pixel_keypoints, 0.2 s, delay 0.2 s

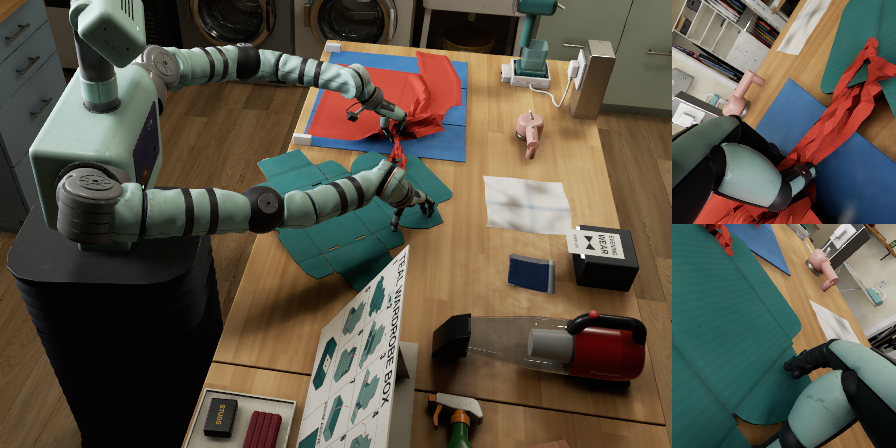R 175 -8 1586, 0 73 68, 80 -41 43, 81, tips 14 -8 102, 18 89 104, 4 91 105. L 163 -240 1831, 15 64 75, -98 -1 21, 0, tips 31 -34 100, 17 -37 103, 5 -29 100. Base. Camera 1966, 2 -74 -67

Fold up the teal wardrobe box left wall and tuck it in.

R577444506558514506586491504t496502500i500500500m498487502 L552308513553358514560358514t486485493i497517490m500500500
